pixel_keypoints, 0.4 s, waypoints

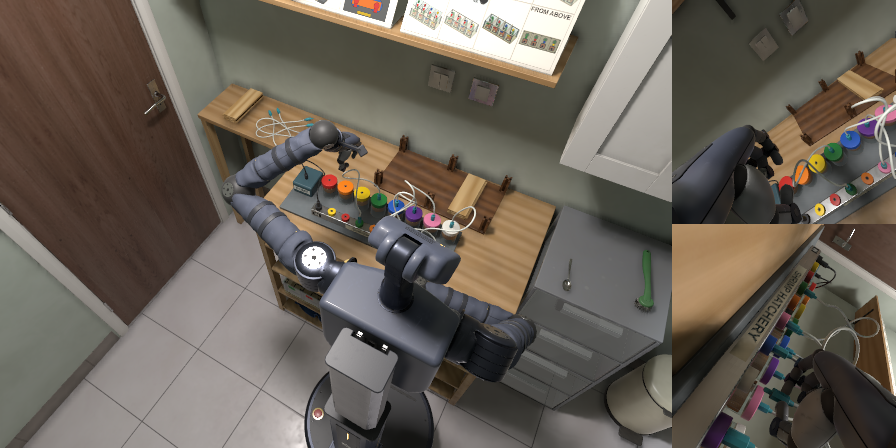R 287 42 1480, 65 -52 56, -76 -52 39, 2, tips 19 34 106, 20 57 108, 7 46 63, -10 43 56, -22 42 51. L 41 -183 1329, 3 58 82, -50 71 -49, 15, tips 17 -26 106, 17 -69 107, 7 -44 74, -10 -40 66, -21 -39 59. Base. Camera 2204, -3 -58 -81

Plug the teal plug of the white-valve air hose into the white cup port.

R563553512585524512581522510t500507497i501492495m500499501r500500500l500500500 L512364500511412502514403498t499500500i500500500m500500499r500500499l500500499 B500500500
